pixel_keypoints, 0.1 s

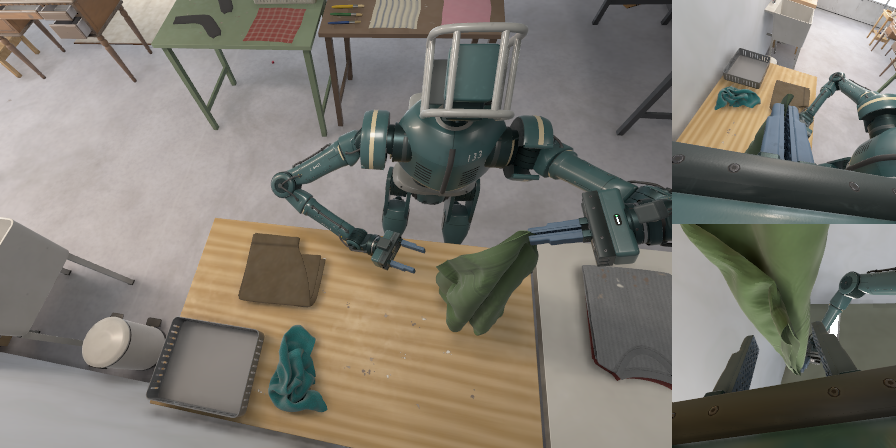R 232 103 979, 77 25 -59, 50 -81 31, 58. L 342 20 575, -85 16 50, 8 -90 42, 3. Base. Camera 2035, -11 -43 -90

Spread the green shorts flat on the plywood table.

R547528487576564487588535483 L788499500697509498699524502
